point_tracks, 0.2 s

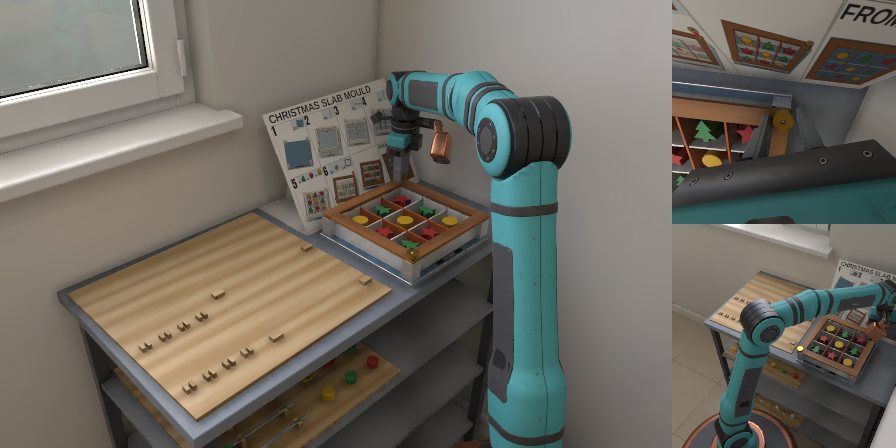R 167 -128 1533, -1 86 50, 44 -45 78, 34. Camera 753, 1 -86 -51
0: (403.1, 129.1, 1.473)
1: (396.0, 177.3, 1.512)
2: (403.7, 169.2, 1.554)

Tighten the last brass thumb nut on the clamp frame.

0: (402.4, 129.1, 1.472)
1: (401.7, 177.8, 1.509)
2: (397.8, 168.6, 1.556)
